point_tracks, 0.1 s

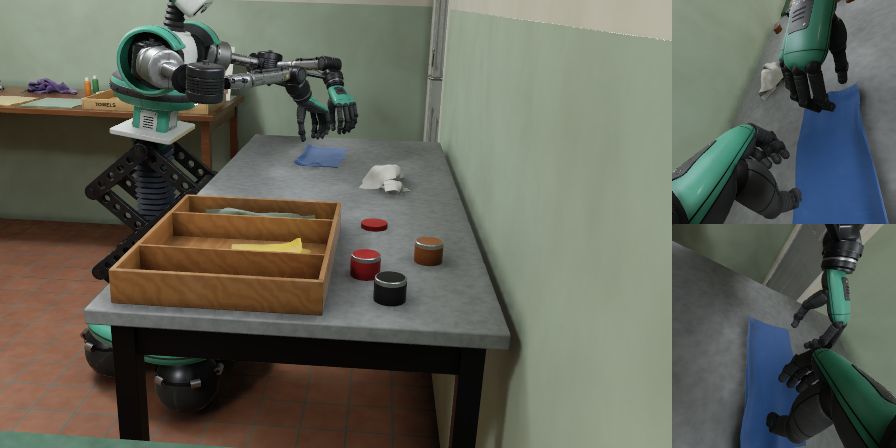R -82 -273 2097, -2 95 31, 57 -25 78, 42, tips 15 18 124, 21 76 125, 4 75 125, -13 76 121, -28 78 109. L 4 -312 2213, -3 95 30, -43 -29 86, 42, tips 15 -19 125, 21 -75 125, 4 -76 125, -13 -76 122, -27 -78 109. Base. Camera 1325, 3 -95 -32
0: (308.7, 95.5, 2.059)
1: (302.2, 136.1, 2.072)
2: (314.3, 133.2, 2.121)
3: (0.015, 0.018, 0.124)
4: (0.021, 0.076, 0.125)
5: (0.004, 0.075, 0.125)
6: (-0.013, 0.076, 0.121)
7: (-0.028, 0.078, 0.109)
10: (337.5, 90.2, 2.176)
11: (332.3, 125.8, 2.239)
12: (340.4, 129.0, 2.187)
13: (0.015, -0.019, 0.125)
14: (0.021, -0.075, 0.125)
15: (0.004, -0.076, 0.125)
16: (-0.013, -0.076, 0.122)
17: (-0.027, -0.078, 0.109)
base: (0.000, 0.000, 0.000)

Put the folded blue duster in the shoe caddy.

0: (308.3, 95.4, 2.064)
1: (302.1, 136.0, 2.076)
2: (313.8, 133.0, 2.126)
10: (337.6, 90.8, 2.172)
11: (332.6, 126.5, 2.236)
12: (340.2, 129.7, 2.182)
13: (0.015, -0.018, 0.125)
16: (-0.013, -0.076, 0.121)
